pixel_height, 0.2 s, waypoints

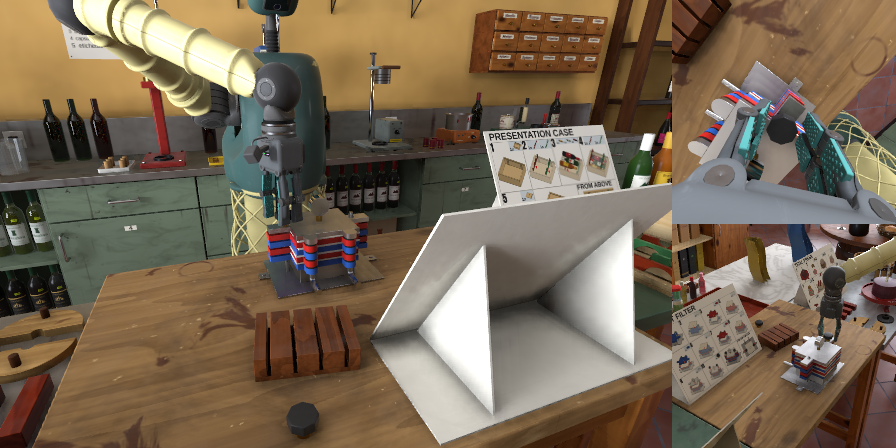R -108 246 704, -1 100 0, -64 -1 77, 46. Base. Camera 388, 0 36 93, 100 0 0

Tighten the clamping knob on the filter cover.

R282210142500448499500 B500500500
